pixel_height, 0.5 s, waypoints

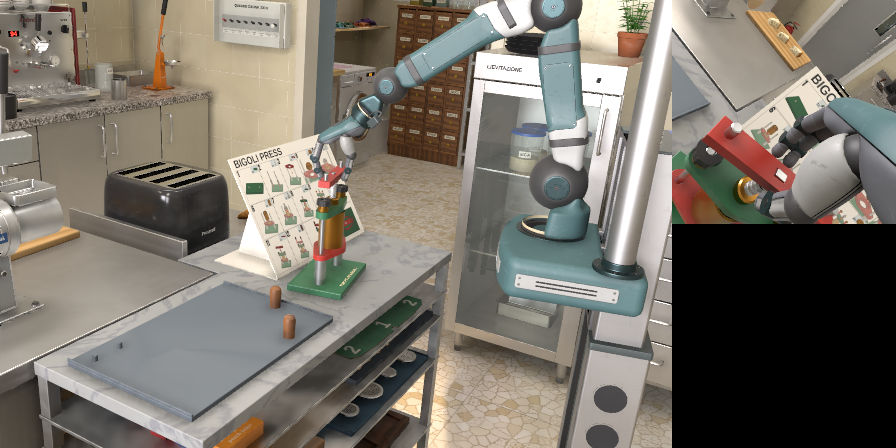R 17 410 1517, 1 100 2, -95 0 31, 37, tips 14 21 124, 23 73 125, 6 73 126. Base. Camera 670, 2 33 94, 100 -6 0

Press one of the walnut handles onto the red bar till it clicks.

R332162286500499500498t501504499i500501500m501498499 B500500500
